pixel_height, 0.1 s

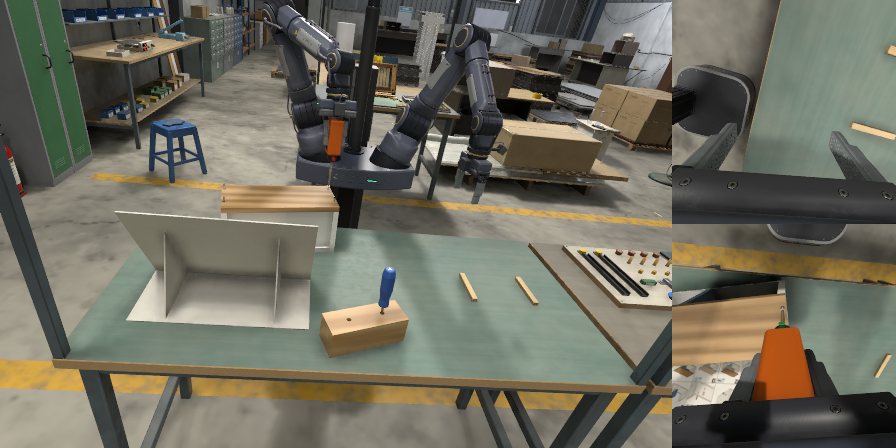R 34 361 1141, 3 98 -21, 98 1 21, 42. L 476 480 1135, 0 100 0, 22 0 -97, 104. Base. Camera 682, 5 49 87, 99 -11 0

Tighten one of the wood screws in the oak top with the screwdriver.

R333145307501501499490 L465191202500500500500
